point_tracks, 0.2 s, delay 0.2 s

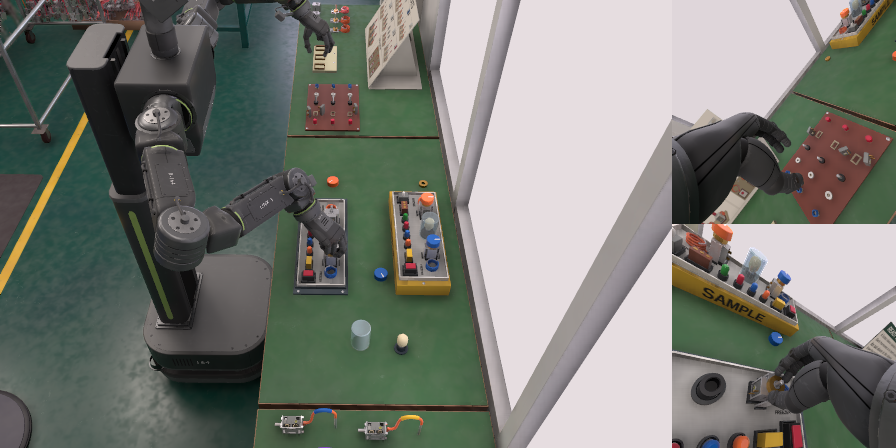R -11 60 1343, 0 68 74, 88 35 -33, 18, tips 12 23 105, 20 54 105, 5 54 106, -8 34 52, -18 33 47. L -56 -525 1707, -1 68 74, -96 -20 17, 36, tips 13 -15 105, 20 -64 106, 6 -64 105, -9 -34 55, -18 -33 50. Base. Camera 1090, 1 -68 -74
0: (329.8, 213.5, 1.254)
1: (323.3, 245.2, 1.349)
2: (337.3, 251.0, 1.337)
3: (0.012, 0.023, 0.105)
4: (0.020, 0.054, 0.105)
5: (0.005, 0.054, 0.106)
6: (-0.008, 0.034, 0.052)
7: (-0.018, 0.033, 0.047)
10: (315.9, 12.2, 1.619)
11: (307.7, 48.5, 1.712)
12: (325.6, 51.2, 1.702)
13: (0.013, -0.015, 0.105)
14: (0.020, -0.064, 0.106)
15: (0.006, -0.064, 0.105)
16: (-0.009, -0.034, 0.055)
17: (-0.018, -0.033, 0.050)
base: (0.000, 0.000, 0.000)

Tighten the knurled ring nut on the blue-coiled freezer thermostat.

0: (330.1, 213.7, 1.255)
1: (322.3, 245.2, 1.350)
2: (338.4, 251.3, 1.337)
3: (0.012, 0.020, 0.105)
4: (0.020, 0.057, 0.105)
5: (0.005, 0.056, 0.105)
6: (-0.009, 0.034, 0.052)
10: (316.0, 12.2, 1.619)
11: (307.8, 48.6, 1.712)
12: (325.6, 51.3, 1.702)
13: (0.012, -0.014, 0.105)
